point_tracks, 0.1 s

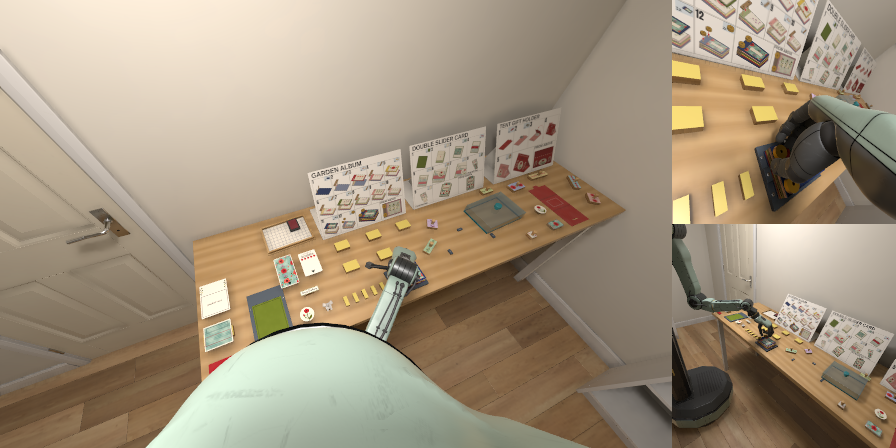R 222 176 966, 1 61 79, 42 -73 55, 28, tips 19 32 149, 31 79 150, 8 80 149, -13 48 80. Base. Head -10 52. Camera 928, 0 -62 -79
0: (399.3, 253.2, 0.871)
1: (391.5, 274.7, 0.953)
2: (395.1, 264.2, 0.979)
3: (0.019, 0.032, 0.149)
4: (0.031, 0.079, 0.150)
5: (0.008, 0.080, 0.149)
6: (-0.013, 0.048, 0.080)
base: (0.000, 0.000, 0.000)
head: (-0.176, 0.906)

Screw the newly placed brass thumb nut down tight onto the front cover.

0: (399.7, 253.3, 0.871)
1: (392.9, 275.1, 0.952)
2: (393.6, 263.9, 0.980)
3: (0.019, 0.033, 0.149)
head: (-0.174, 0.906)
